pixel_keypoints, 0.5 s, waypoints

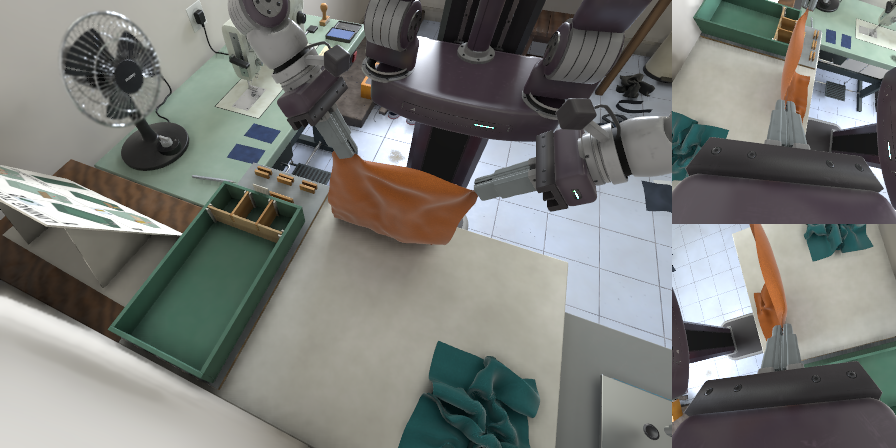R 15 -123 535, 50 67 54, -50 74 -45, 2. L 219 -52 481, -67 19 71, 31 -80 51, 2. Base. Camera 657, -4 -54 -84

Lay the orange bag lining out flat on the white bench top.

R444474608484543587477553593 L682605631603610596602625602 B500500500
